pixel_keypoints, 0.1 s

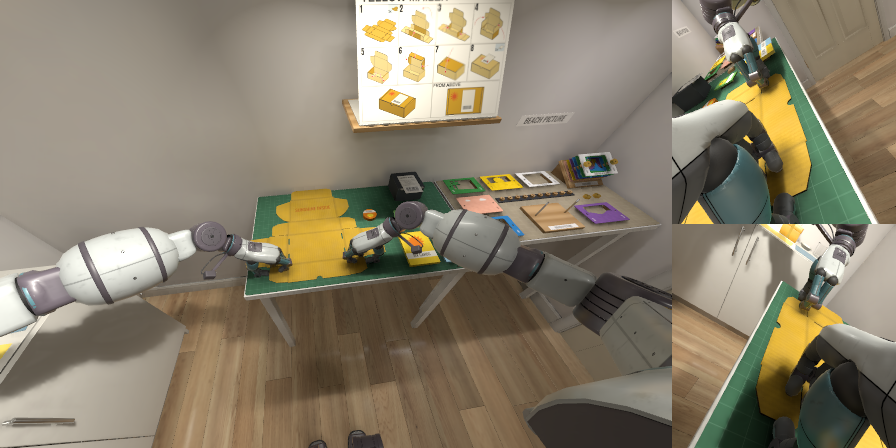R 88 133 796, -10 66 74, -99 -2 -11, 15, tips 24 33 133, 26 83 135, 8 54 93. L -210 165 768, 10 64 76, -97 23 -6, 15, tips 24 -33 133, 26 -83 135, 8 -54 93. Base. Head -9 49. Camera 687, 0 -66 -75

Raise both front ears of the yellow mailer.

R527525502527555502515555501t500499500i499501500m500500500 L429542503434573502447567503t500500501i499499500m500500500 B500500500 E500500
